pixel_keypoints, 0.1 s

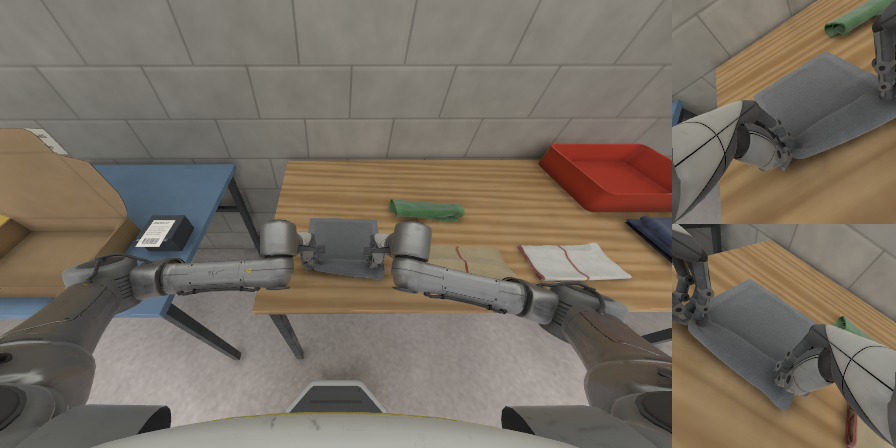R 112 123 685, -13 77 63, -5 -64 77, 0, tips 18 48 134, 26 54 136, 6 51 133, -11 52 131. L -75 121 694, 13 77 62, -6 63 -77, 0, tips 19 -50 133, 28 -64 136, 7 -65 134, -11 -56 130. Base. Head 0 49. Camera 644, 0 -66 -75

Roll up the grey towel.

R544507520536558498535552501t500507498i498496498m500501501r500503500 L468506518475557498475551500t504470483i494522491m499505498r500499500
